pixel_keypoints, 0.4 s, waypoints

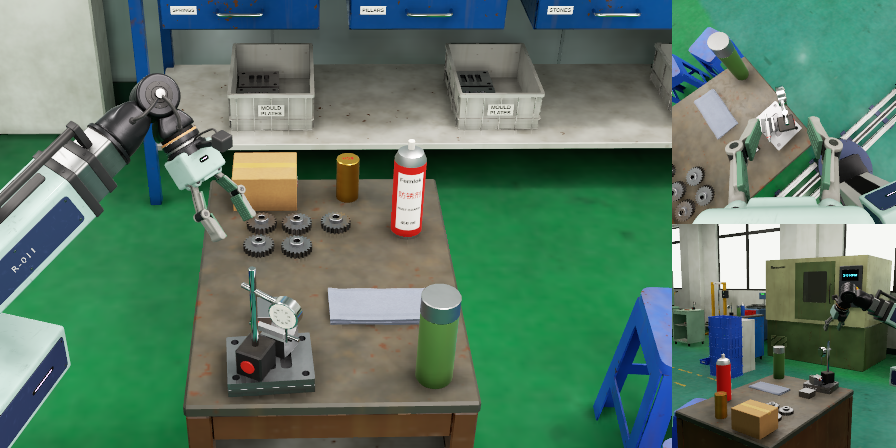R -165 -2 1615, 51 85 15, -58 47 -66, 60. Base. Camera 1263, 1 -81 -58

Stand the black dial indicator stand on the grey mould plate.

R349385499405466499372500499 B500500500
